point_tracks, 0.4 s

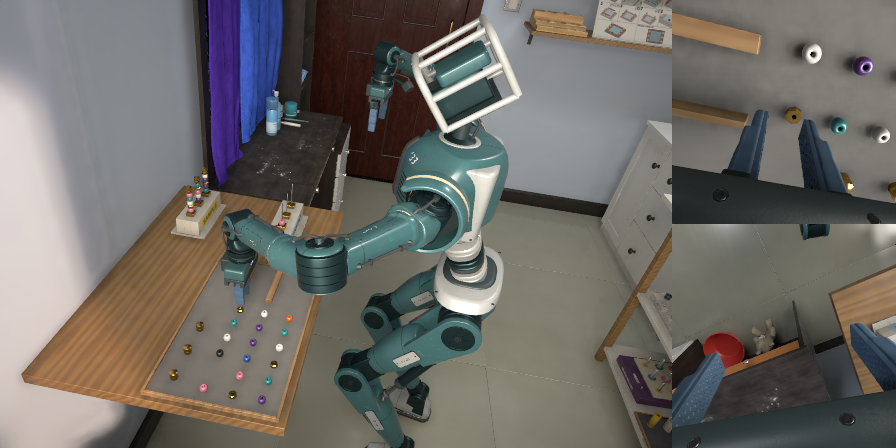R 130 -326 1520, -10 82 56, -34 50 -79, 110. L -228 172 1176, -9 82 57, -16 55 -82, 28. Base. Camera 883, 10 -82 -57
0: (381.8, 82.4, 1.453)
1: (381.5, 113.2, 1.572)
2: (370.3, 127.0, 1.469)
10: (240.5, 255.2, 1.107)
11: (238.5, 300.3, 1.156)
12: (244.8, 287.0, 1.195)
base: (0.000, 0.000, 0.000)

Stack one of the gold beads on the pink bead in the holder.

0: (381.8, 82.4, 1.453)
1: (381.5, 113.1, 1.572)
2: (370.3, 126.9, 1.469)
10: (237.5, 260.3, 1.102)
11: (235.4, 305.5, 1.150)
12: (241.9, 292.0, 1.190)
